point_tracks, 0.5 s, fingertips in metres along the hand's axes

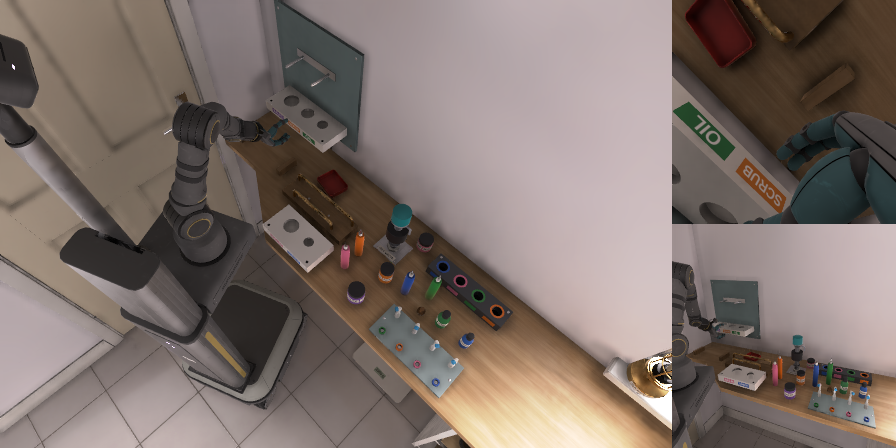R -170 -322 1385, 71 -56 42, -6 55 83, 57, tips 13 5 104, 18 74 106, 3 74 105. Base. Camera 1223, 1 -52 -86
0: (256.7, 145.1, 1.334)
1: (284.2, 119.4, 1.353)
2: (285.3, 136.3, 1.417)
3 thumb: (0.013, 0.005, 0.104)
4 index: (0.018, 0.074, 0.106)
5 middle: (0.003, 0.074, 0.105)
base: (0.000, 0.000, 0.000)

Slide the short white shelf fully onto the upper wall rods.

0: (256.6, 143.8, 1.331)
1: (284.2, 118.1, 1.350)
2: (285.2, 135.2, 1.414)
3 thumb: (0.013, 0.004, 0.105)
4 index: (0.018, 0.075, 0.105)
5 middle: (0.004, 0.074, 0.106)
base: (-0.002, 0.000, -0.002)
